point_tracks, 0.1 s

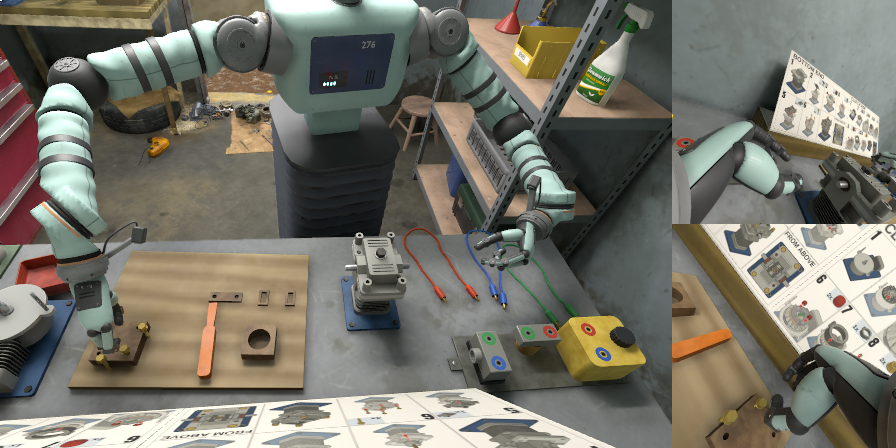R -355 180 597, -5 68 73, 26 71 -65, 12, tips 14 22 91, 15 57 92, 5 37 63. L 280 56 693, -98 20 9, -9 -72 69, 12, tips 13 -22 104, 13 -56 105, 5 -37 62. Base. Camera 678, 6 -69 -72
0: (84.7, 293.5, 0.509)
1: (118.9, 324.5, 0.607)
2: (116.5, 342.4, 0.587)
3: (0.014, 0.022, 0.091)
4: (0.015, 0.057, 0.092)
5: (0.005, 0.037, 0.063)
10: (548.1, 240.5, 0.682)
11: (480.0, 246.4, 0.704)
12: (486.1, 259.4, 0.682)
13: (0.013, -0.022, 0.104)
14: (0.013, -0.056, 0.105)
15: (0.005, -0.037, 0.062)
base: (0.000, 0.000, 0.000)

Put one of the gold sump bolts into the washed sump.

0: (86.9, 304.2, 0.528)
1: (119.6, 333.4, 0.625)
2: (115.1, 351.5, 0.603)
10: (548.2, 240.6, 0.683)
11: (480.1, 246.4, 0.704)
12: (486.2, 259.5, 0.682)
14: (0.012, -0.056, 0.105)
15: (0.005, -0.037, 0.063)
